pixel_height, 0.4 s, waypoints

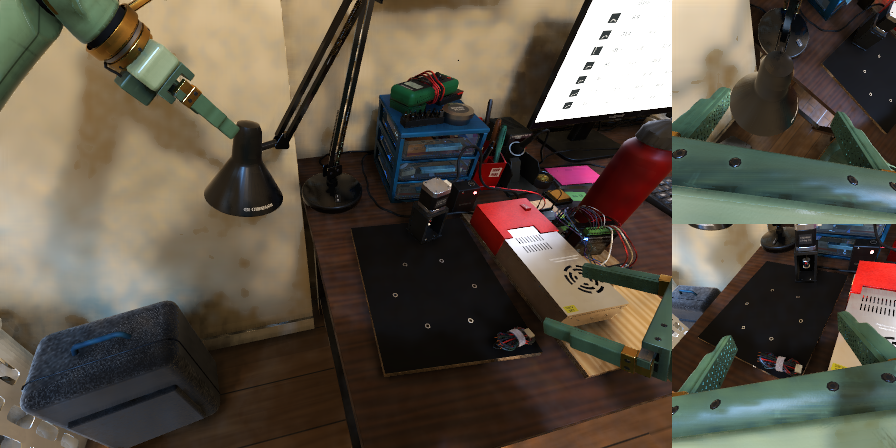R 311 344 217, -57 45 69, 75 -6 66, 110. L -191 204 450, 43 83 35, 66 -3 -75, 110. Camera 488, 0 69 72, 100 0 0

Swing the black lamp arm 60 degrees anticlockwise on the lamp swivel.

R575298144500500500500 L219111279500497508500
